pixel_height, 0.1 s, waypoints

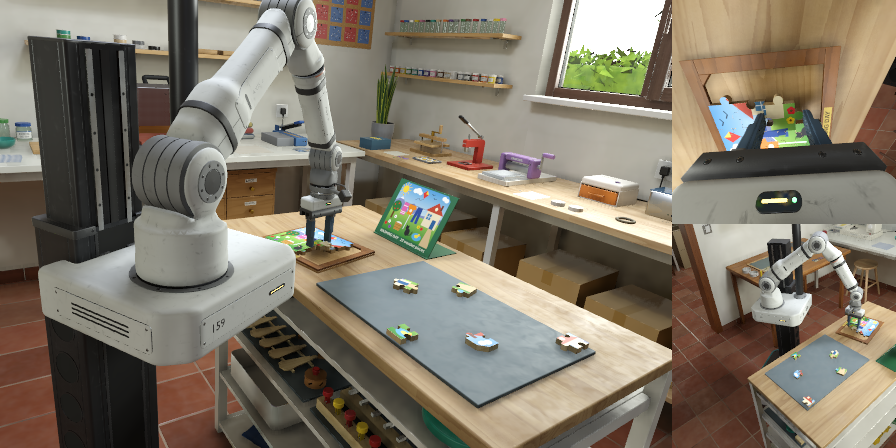R -9 462 1256, 0 100 0, -70 0 -71, 53. Base. Camera 507, 2 31 95, 100 -8 0

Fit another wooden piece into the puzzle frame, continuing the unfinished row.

R318241040500500500491 B501500500
